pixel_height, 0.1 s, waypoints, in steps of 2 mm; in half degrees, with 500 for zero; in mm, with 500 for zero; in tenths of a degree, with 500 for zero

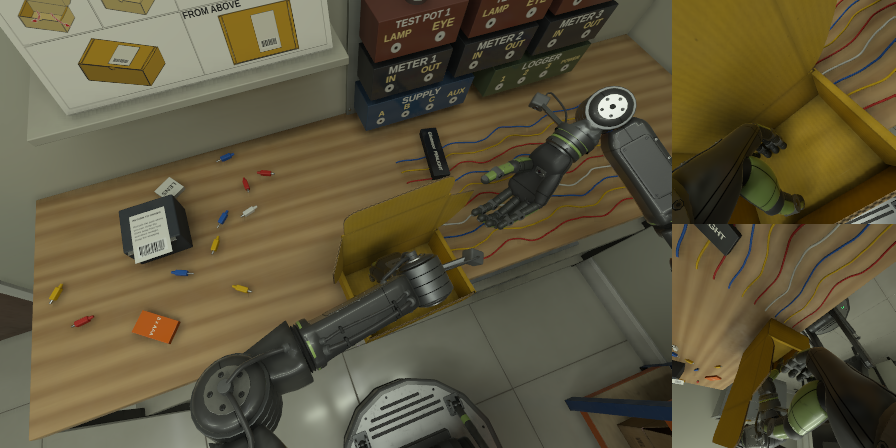R 256 530 303, -91 1 -41, 14 95 -29, 70, tips 15 4 125, 21 89 126, 4 89 125, -13 90 122, -27 90 109. L 124 708 181, 12 95 -29, 35 -32 -88, 70, tips 14 -4 125, 21 -89 126, 4 -90 125, -12 -90 121, -27 -91 109. Base. Camera 1539, -1 90 43, 100 1 0

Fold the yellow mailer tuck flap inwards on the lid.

R481193505492505497499t500500500i500500500m500500499r500500500l500502500 L398291412496500499504t500500500i501492499m500501500r500500500l500499500 B500500500
